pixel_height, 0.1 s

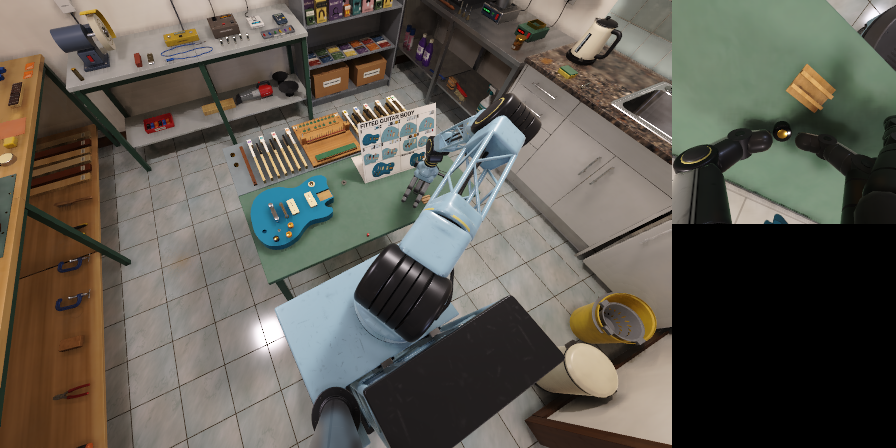R 424 1089 827, -2 100 -3, -55 -4 -83, 27, tips 0 -26 158, 30 124 157, 0 24 160, -30 125 157. Camera 1110, 0 87 49, 100 0 0

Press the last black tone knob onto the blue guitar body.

R418187018500500500501t500500500i500500500m500499500r500501500
